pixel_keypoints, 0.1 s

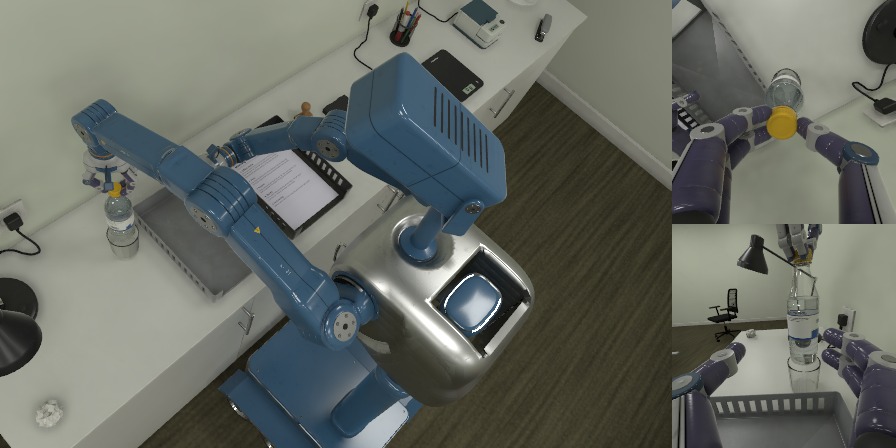R -404 -87 1463, -67 56 -49, -71 -67 20, 78, tips 0 -48 145, 12 47 146, -12 47 146. L -505 -83 1306, -20 48 86, -96 8 -27, 22, tips 0 19 145, 12 -20 146, -12 -19 146. Camera 1501, 23 -48 -85

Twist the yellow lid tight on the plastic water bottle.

R378412500353465500330430499t500500500m500500500 L271400503273446505285444502t500476490i500520492m500519492
